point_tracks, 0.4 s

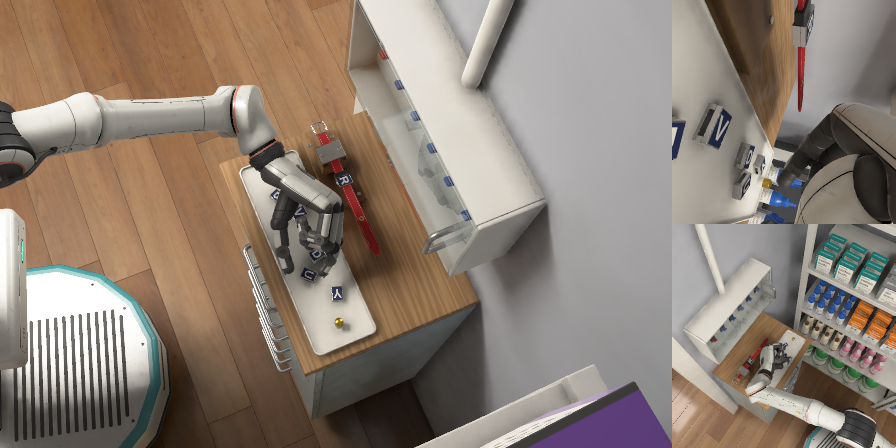R -52 72 1356, -9 98 16, 100 9 1, 22, tips 21 36 177, 21 97 178, 9 61 105, -14 57 94, -31 56 84. Base. Camera 1361, 4 -34 -94
0: (311.1, 196.5, 1.337)
1: (293.4, 262.7, 1.356)
2: (317.4, 264.8, 1.356)
3: (0.021, 0.036, 0.177)
4: (0.021, 0.097, 0.178)
5: (0.009, 0.061, 0.105)
6: (-0.014, 0.057, 0.094)
7: (-0.031, 0.056, 0.084)
base: (0.000, 0.000, 0.000)

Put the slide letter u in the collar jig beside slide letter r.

0: (329.5, 198.5, 1.336)
1: (298.4, 258.9, 1.360)
2: (320.9, 266.5, 1.356)
3: (0.020, 0.036, 0.177)
5: (0.009, 0.061, 0.104)
6: (-0.014, 0.057, 0.093)
7: (-0.030, 0.056, 0.084)
